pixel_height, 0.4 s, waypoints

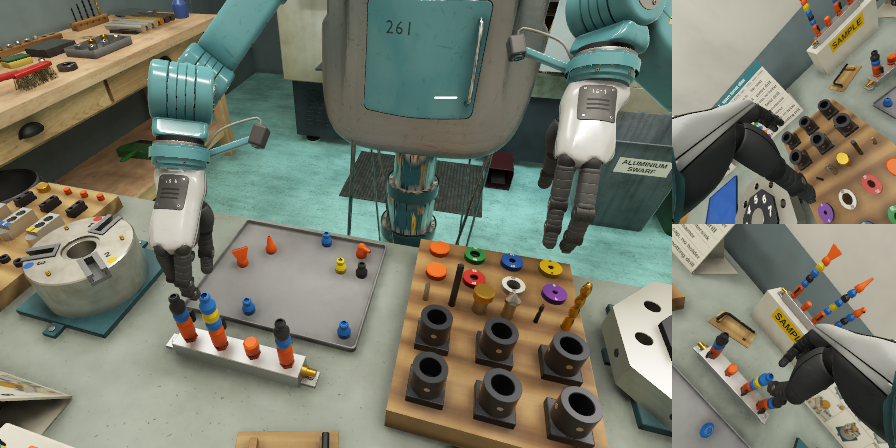R -179 364 344, 0 100 0, -12 0 -99, 16, tips 15 25 124, 16 68 125, 7 44 66. L 244 284 373, 0 100 0, 28 0 96, 96, tips 15 12 123, 21 -106 124, 4 -106 125. Base. Camera 533, -2 63 77, 100 2 0

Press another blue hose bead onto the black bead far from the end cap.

R226270129500457499501t500499500i500502500m499499508 L550206249500500500500 B499500500
